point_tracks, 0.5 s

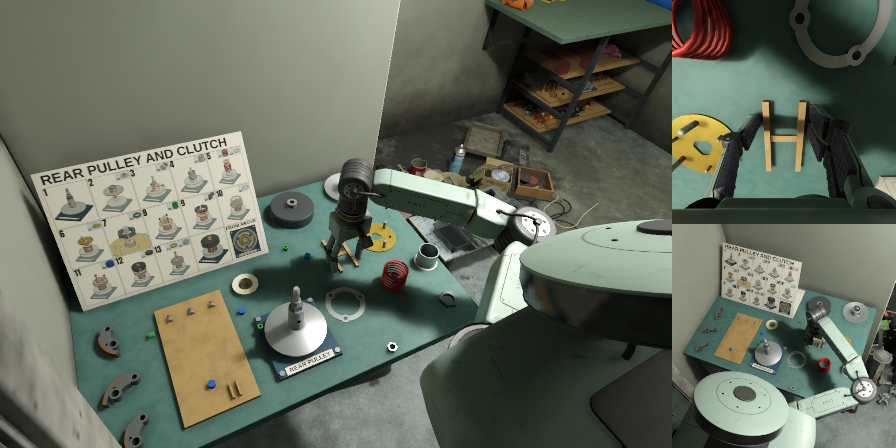R 23 82 1092, -7 70 71, -89 27 -36, 62. Base. Camera 1699, 7 -70 -71
0: (349.1, 222.1, 1.007)
1: (359.2, 251.6, 1.106)
2: (329.5, 261.7, 1.077)
base: (0.000, 0.000, 0.000)

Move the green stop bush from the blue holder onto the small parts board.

0: (344.8, 218.0, 0.980)
1: (348.6, 251.7, 1.071)
2: (332.2, 255.7, 1.059)
